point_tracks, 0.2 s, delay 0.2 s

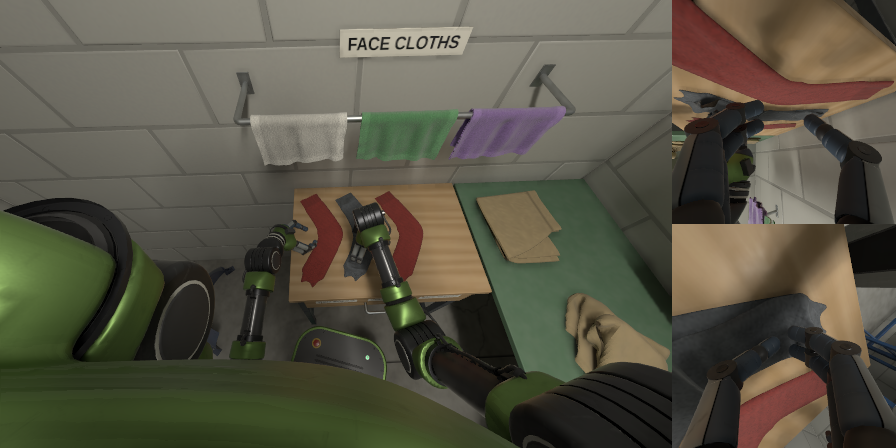R 82 119 864, -17 77 61, -40 51 -76, 8, tips 0 -13 146, 12 12 146, -12 12 147. L -99 44 845, 57 2 82, -44 -83 33, 44, tips 0 31 145, 12 -30 146, -12 -30 146. Base. Head 14 60. Camera 1637, 0 -50 -87
0: (365.7, 230.9, 0.791)
1: (358.7, 253.4, 0.875)
2: (356.2, 258.1, 0.853)
3: (0.000, -0.013, 0.146)
4: (0.012, 0.012, 0.146)
5: (-0.012, 0.012, 0.147)
10: (281.7, 236.4, 0.747)
11: (303.6, 227.9, 0.856)
12: (310.9, 243.2, 0.835)
13: (0.000, 0.031, 0.145)
14: (0.012, -0.030, 0.146)
15: (-0.012, -0.030, 0.146)
base: (0.000, 0.000, 0.000)
head: (0.243, 1.046)

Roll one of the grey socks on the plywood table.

0: (362.0, 238.6, 0.771)
1: (358.8, 253.2, 0.876)
2: (355.9, 259.3, 0.860)
4: (0.012, 0.013, 0.146)
5: (-0.012, 0.012, 0.146)
10: (281.7, 236.4, 0.747)
11: (303.6, 227.8, 0.856)
12: (310.9, 243.3, 0.835)
13: (0.000, 0.032, 0.145)
14: (0.012, -0.030, 0.147)
